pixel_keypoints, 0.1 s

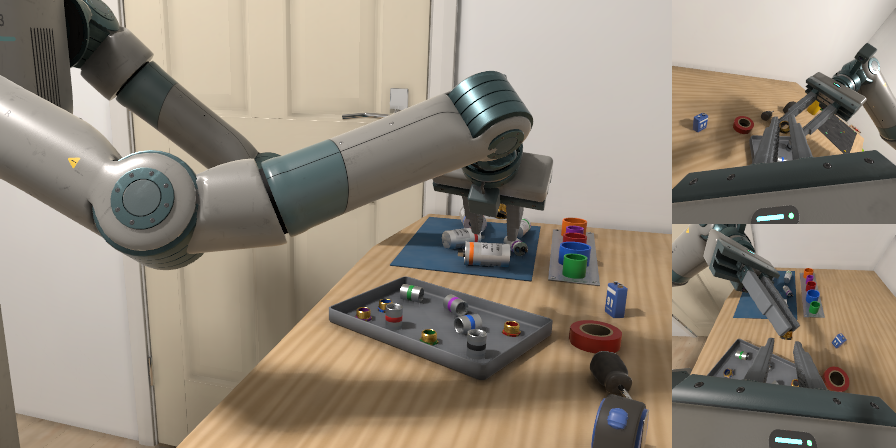R 213 3 878, 24 43 87, 92 20 -35, 36. L 226 -31 895, 27 50 -82, -72 -47 -52, 18. Camera 376, 0 -96 -27

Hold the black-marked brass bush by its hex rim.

R654438500 L625411500659461505667471495
